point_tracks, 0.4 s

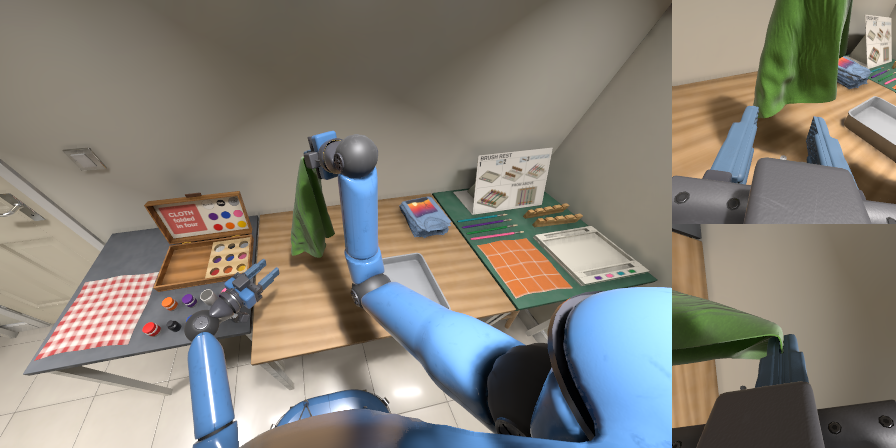R -66 -179 585, -45 -27 85, -23 -89 -41, 2. L -213 140 708, 55 -52 66, 83 40 -38, 47. Base. Camera 845, 0 -68 -74
0: (329.8, 155.1, 0.483)
1: (310.9, 158.5, 0.589)
2: (308.6, 150.1, 0.580)
10: (235.9, 295.0, 0.629)
11: (275.6, 272.6, 0.695)
12: (260.3, 262.5, 0.721)
base: (0.000, 0.000, 0.000)

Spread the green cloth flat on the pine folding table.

0: (329.8, 155.1, 0.483)
1: (310.8, 158.2, 0.589)
2: (308.7, 150.4, 0.581)
